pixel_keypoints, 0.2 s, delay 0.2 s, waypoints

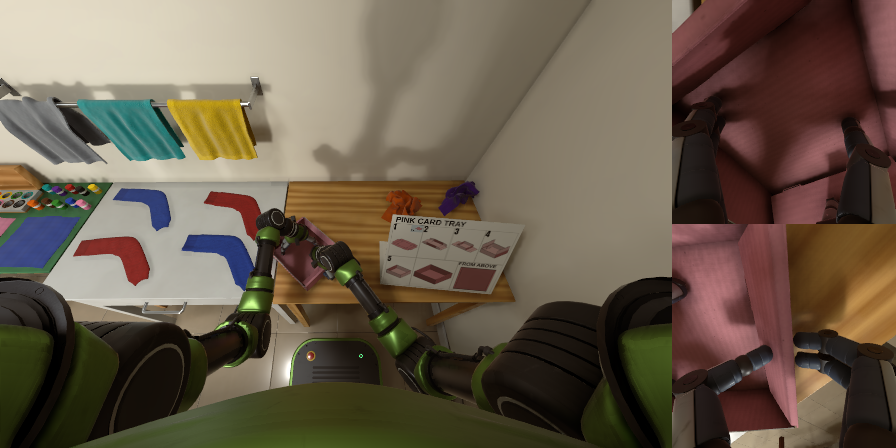R -47 179 879, 1 55 84, 72 57 -39, 20, tips 0 -19 128, 12 17 130, -12 18 130. L -151 100 947, -1 53 85, 98 -14 10, 126, tips 0 75 145, 12 -75 147, -12 -74 147. Base. Head 0 57. Camera 869, 0 -54 -84

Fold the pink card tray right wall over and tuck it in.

R491556496485564500490571512t500500499i500502500m500500499 L460513502481530502446538501t500499500i500501499m500500501 B500500500 E503500
